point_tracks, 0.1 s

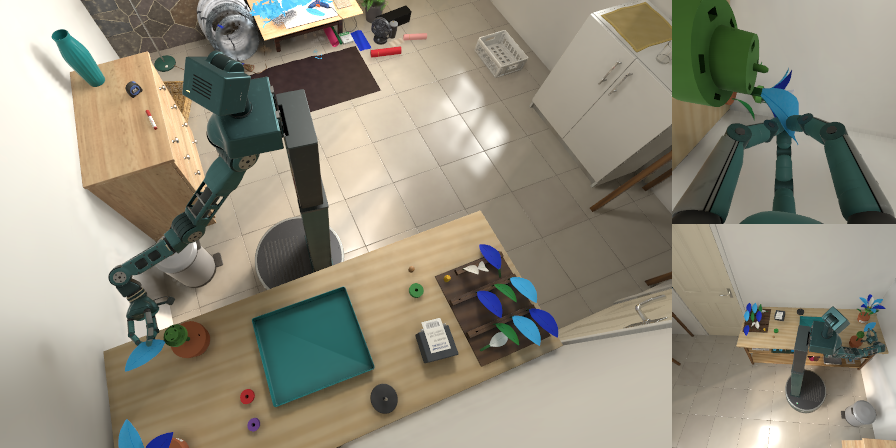R -612 387 1166, 36 84 -41, -30 -31 -90, 1, tips 0 -7 152, 10 6 152, -7 4 152. Base. Camera 1478, -1 -40 -92
0: (141.3, 307.6, 1.215)
1: (148.9, 342.2, 1.175)
2: (143.9, 342.1, 1.156)
3: (0.000, -0.007, 0.152)
4: (0.010, 0.006, 0.152)
5: (-0.007, 0.004, 0.152)
base: (0.000, 0.000, 0.000)

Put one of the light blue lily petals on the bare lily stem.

0: (142.6, 307.6, 1.220)
1: (149.9, 342.2, 1.181)
2: (145.2, 342.1, 1.163)
3: (0.000, -0.001, 0.149)
4: (0.003, 0.001, 0.148)
5: (0.000, 0.000, 0.148)
